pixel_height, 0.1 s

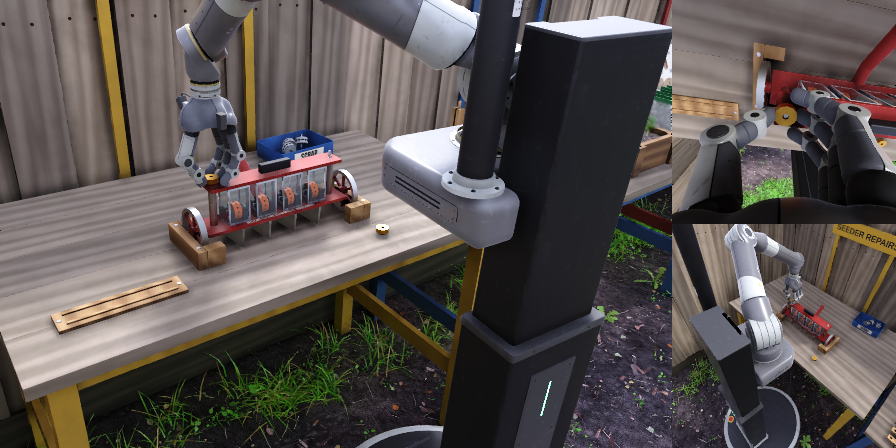R -247 538 1205, 0 100 1, 74 0 67, 25, tips 0 -23 175, 30 17 176, 0 25 179, -30 16 176. Base. Camera 719, 2 47 88, 100 -4 0

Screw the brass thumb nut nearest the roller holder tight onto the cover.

R209173181499551500485t500508497i500500500m500487496r500499500 B500500500
